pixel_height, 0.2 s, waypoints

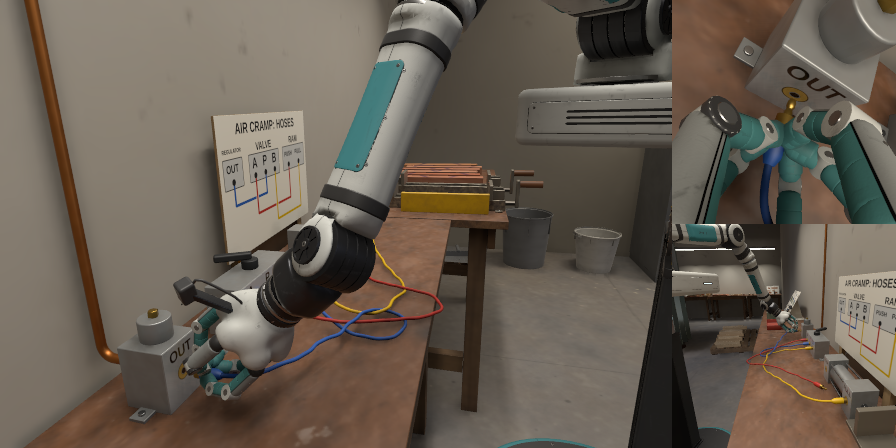R -177 325 492, -67 69 26, 54 22 81, 5, tips 0 -10 139, 7 -3 137, 5 7 138, -3 13 141, -12 -11 141. Base. Camera 380, -1 27 96, 100 4 0

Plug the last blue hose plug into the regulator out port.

R201366054500500500508t500516488i477508479m485479478r514471472l529520471 B500500500
